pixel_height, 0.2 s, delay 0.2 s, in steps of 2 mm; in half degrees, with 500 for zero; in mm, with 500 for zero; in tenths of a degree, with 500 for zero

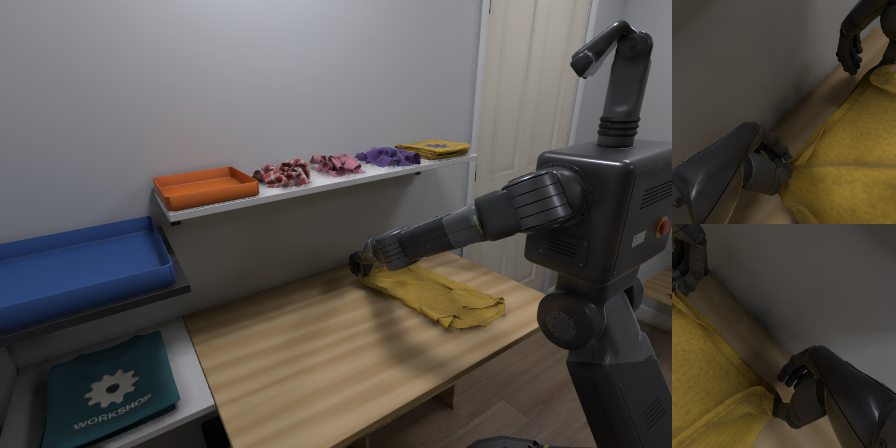R 257 684 1411, -20 97 16, -76 -26 60, 26, tips 15 26 124, 21 67 125, 4 67 125, -12 68 122, -27 70 109. L 77 679 1261, -6 98 20, 29 21 -93, 0, tips 16 -43 122, 21 -56 125, 4 -55 124, -13 -52 122, -27 -55 109. Base. Camera 1493, -2 35 94, 100 5 0

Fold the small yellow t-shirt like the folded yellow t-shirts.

R404254407500500500501t500499500i500501500m500501500r500501500l500501500 L363273407500500500501t501491496i499508497m500500500r500499500l500500500 B500500500
